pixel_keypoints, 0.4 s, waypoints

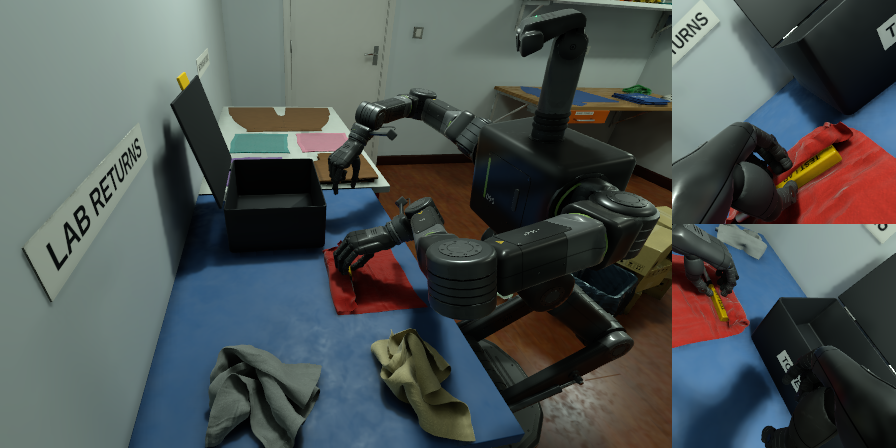R 26 -112 1049, -5 84 53, -73 34 -59, 36, tips 15 11 124, 15 82 126, 7 43 74, -10 40 66, -22 39 59. L 34 104 869, -36 80 48, 93 26 26, 15, tips 16 -35 122, 21 -64 124, 4 -66 124, -13 -64 122, -28 -66 110. Base. Camera 577, 5 -84 -53

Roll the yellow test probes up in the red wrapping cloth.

R510387500515439503500448497t500501500i500499500m500500500r500500500l501500500 L533504500519562499509558501t500498500i500501500m500504500r500503500l501503500 B500500500
